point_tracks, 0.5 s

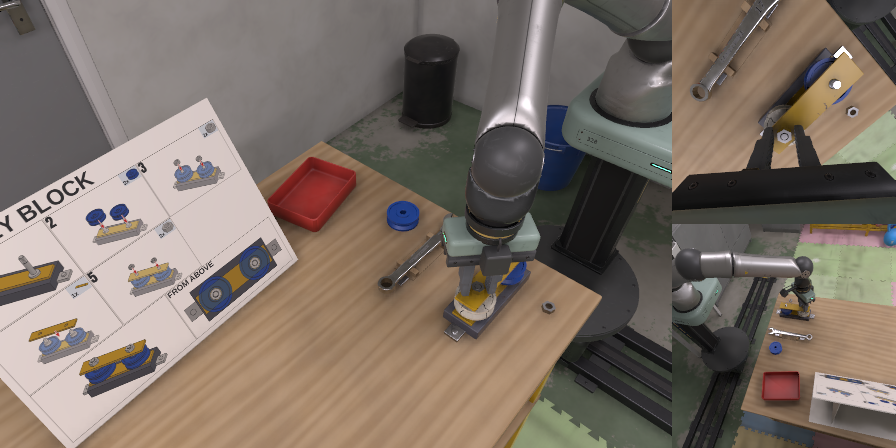R 201 86 714, 6 69 72, 100 -8 -1, 26. Camera 662, -6 -69 -72
0: (490.5, 225.7, 0.627)
1: (460.7, 285.0, 0.714)
2: (493.0, 282.5, 0.713)

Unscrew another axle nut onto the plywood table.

0: (490.9, 225.9, 0.627)
1: (466.9, 272.8, 0.728)
2: (487.5, 295.4, 0.699)
